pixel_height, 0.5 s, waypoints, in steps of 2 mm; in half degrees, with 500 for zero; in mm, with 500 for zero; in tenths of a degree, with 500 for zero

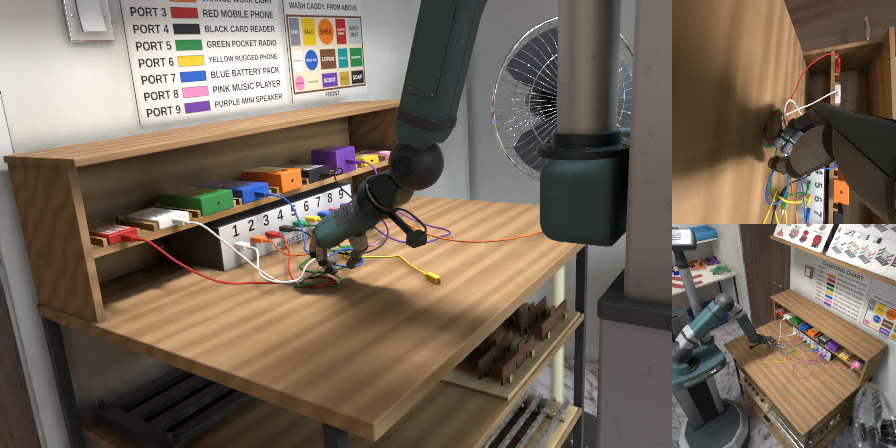R -16 306 929, -1 79 61, -100 0 -2, 14, tips 15 32 125, 24 61 126, 7 62 125. Base. Camera 1117, -2 25 97, 100 8 0

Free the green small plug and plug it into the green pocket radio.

R341269399500500500499t500500500i500500500m500500500 B500500500
